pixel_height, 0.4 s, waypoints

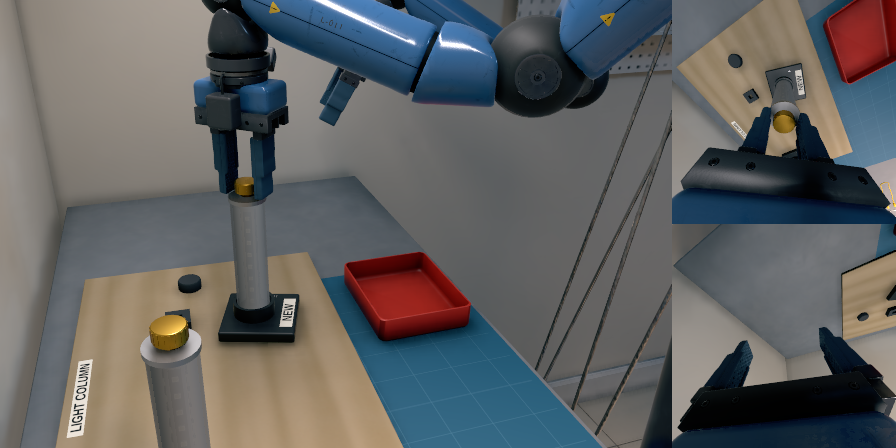R -10 280 1053, -47 88 -1, 1 0 -100, 94. L -106 277 694, 0 100 -1, 91 0 -41, 37. Base. Camera 484, 0 43 90, 100 0 0

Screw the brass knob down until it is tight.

L245183207500501501464 B500500500
